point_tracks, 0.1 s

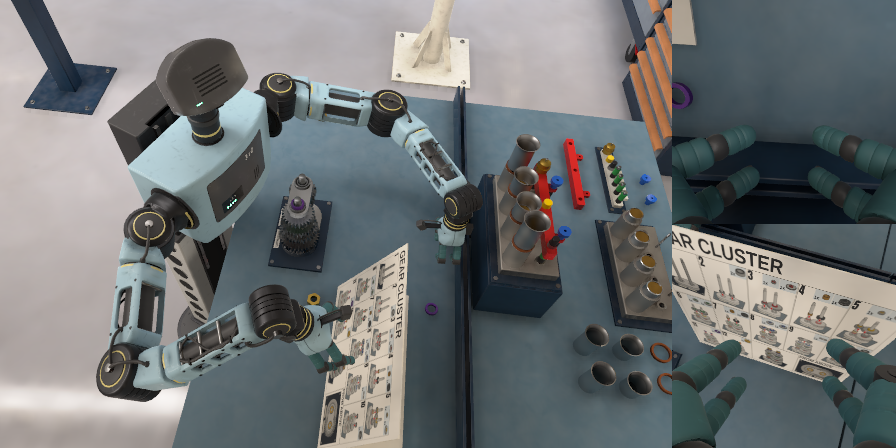R 1 227 989, 47 39 79, 20 83 -53, 70, tips 19 -43 130, 19 43 131, -19 43 131, -19 -42 131. L 288 70 1369, -3 56 83, 6 -83 56, 39, tips 19 28 112, 19 -28 112, -19 -27 111, -19 27 111. Base. Camera 2113, 3 -55 -83
0: (303.6, 325.6, 0.894)
1: (331.0, 318.7, 1.012)
2: (340.2, 362.6, 0.965)
3: (0.019, -0.043, 0.130)
4: (0.019, 0.043, 0.131)
5: (-0.019, 0.043, 0.131)
6: (-0.019, -0.042, 0.131)
10: (452.4, 224.3, 1.269)
11: (441.9, 239.7, 1.385)
12: (443.1, 258.6, 1.352)
13: (0.019, 0.028, 0.112)
14: (0.019, -0.028, 0.112)
15: (-0.019, -0.027, 0.111)
16: (-0.019, 0.027, 0.111)
base: (0.000, 0.000, 0.000)

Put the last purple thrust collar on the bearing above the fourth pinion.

0: (303.6, 324.8, 0.894)
1: (331.0, 318.0, 1.013)
2: (340.2, 362.0, 0.965)
3: (0.019, -0.044, 0.130)
4: (0.019, 0.044, 0.131)
5: (-0.019, 0.042, 0.131)
6: (-0.019, -0.044, 0.131)
10: (452.6, 223.9, 1.270)
11: (442.0, 239.4, 1.386)
12: (443.2, 258.2, 1.353)
base: (0.021, -0.051, 0.000)
